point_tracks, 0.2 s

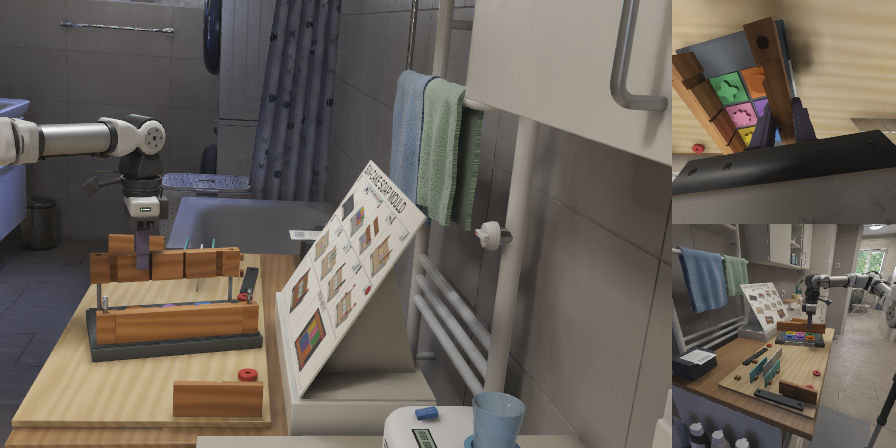R -347 64 1346, -6 97 25, -36 -26 90, 21. Camera 552, 7 -97 -25
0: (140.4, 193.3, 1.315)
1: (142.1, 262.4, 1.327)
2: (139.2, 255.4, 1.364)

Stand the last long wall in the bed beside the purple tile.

0: (140.3, 206.7, 1.321)
1: (141.5, 273.4, 1.343)
2: (140.1, 269.9, 1.361)
